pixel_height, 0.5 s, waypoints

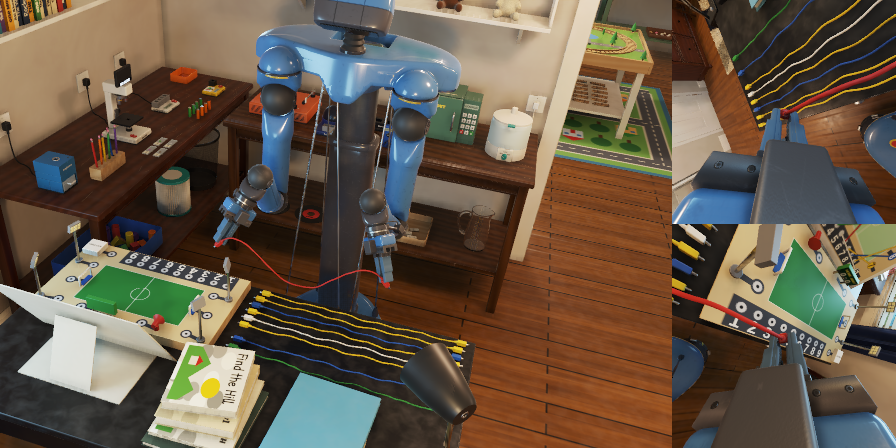R -260 1129 1601, -49 80 -35, -73 -59 -33, 12. L 232 1130 1460, 23 80 -55, -45 59 67, 12. Base. Camera 1306, 4 55 84, 100 -8 0

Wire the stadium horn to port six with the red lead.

R219238177500500500488 L385277177500500500488 B490367501
